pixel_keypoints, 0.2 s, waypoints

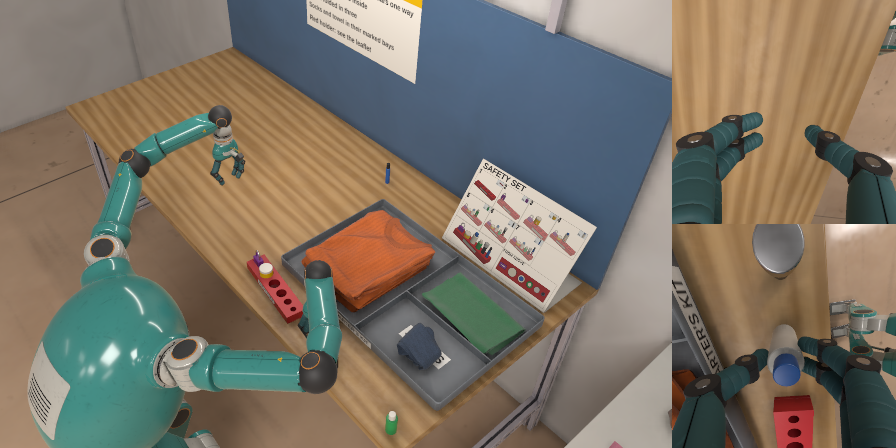R -48 300 1774, -1 74 68, -85 35 -39, 27, tips 0 -22 145, 12 22 147, -12 21 147. L -356 -157 2105, 0 74 68, -69 49 -53, 42, tips 0 30 146, 12 -29 147, -12 -29 147. Base. Camera 1488, -1 -74 -68

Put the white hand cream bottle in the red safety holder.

R482615498486654497478660500t500520492i500485495m500485495 L388385500388434501399423499t500499500i500500500m500500500 B500500500
